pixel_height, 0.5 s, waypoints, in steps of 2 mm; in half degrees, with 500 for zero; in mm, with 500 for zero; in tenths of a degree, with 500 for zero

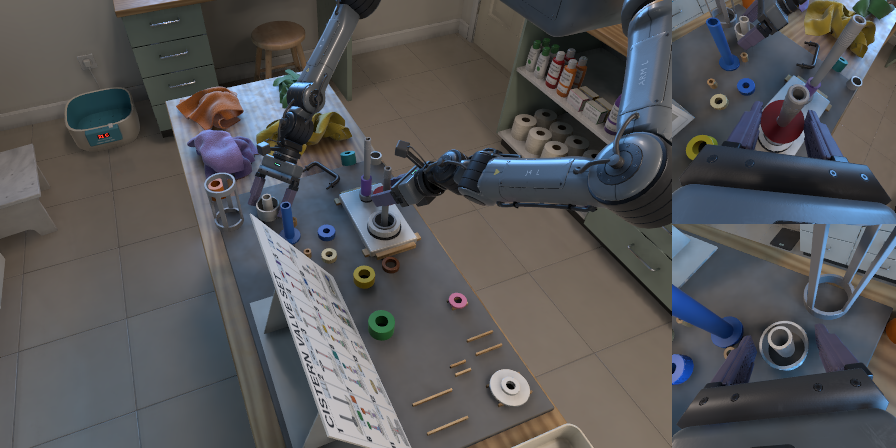R -193 880 887, -36 68 -64, -87 0 49, 80. L 94 766 814, -57 67 48, 64 -1 77, 56. Base. Camera 1697, -2 73 68, 100 2 0

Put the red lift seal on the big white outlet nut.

R267206409500500500500 L385215427499500499492 B500500500
